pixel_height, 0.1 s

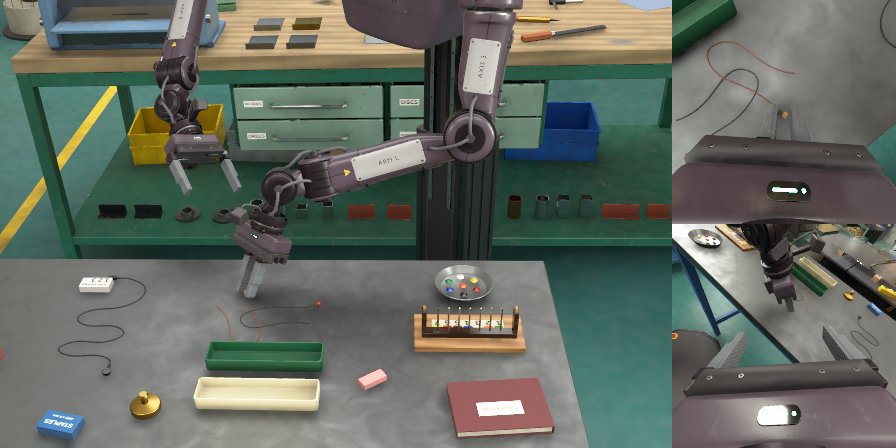R -288 824 1431, 42 50 -76, -71 -34 -61, 110. L -212 943 1243, -36 86 -36, -71 0 71, 16. Camera 959, -2 54 84, 100 4 0

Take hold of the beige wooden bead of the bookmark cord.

R211186135500500500500 L246288015500500500484
